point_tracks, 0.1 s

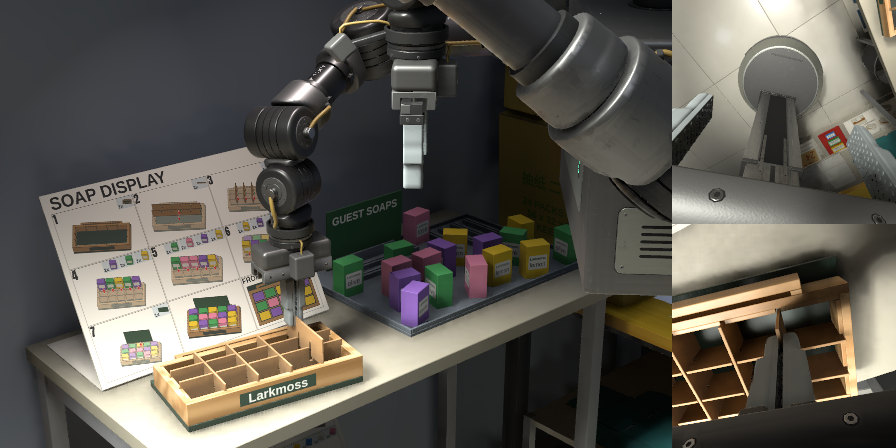R -64 138 1680, 2 93 36, 88 -19 44, 2. L 90 -72 1261, 2 93 36, 11 -36 93, 110. Base. Camera 821, -2 -93 -36
0: (289.9, 240.9, 1.637)
1: (286.1, 316.5, 1.675)
2: (299.0, 313.2, 1.685)
10: (415.3, 53.9, 1.217)
11: (417.2, 142.0, 1.321)
12: (412.0, 177.9, 1.201)
base: (0.000, 0.000, 0.000)

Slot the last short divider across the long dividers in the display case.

0: (290.0, 245.0, 1.639)
1: (286.7, 320.4, 1.678)
2: (298.5, 317.3, 1.687)
10: (415.2, 54.0, 1.217)
11: (417.2, 142.0, 1.321)
12: (411.9, 177.9, 1.201)
